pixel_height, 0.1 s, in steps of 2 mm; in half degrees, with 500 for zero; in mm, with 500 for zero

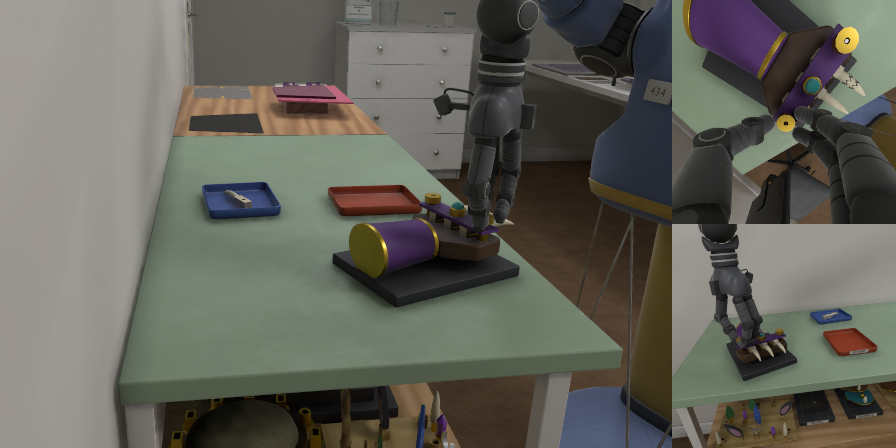R 219 301 893, 0 100 0, 48 0 88, 25, tips 0 -24 177, 15 23 178, -15 23 178. Camera 1225, 1 34 94, 100 -3 0

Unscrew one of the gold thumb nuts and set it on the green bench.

R484210462500545501500t500500500i500500500m500500500
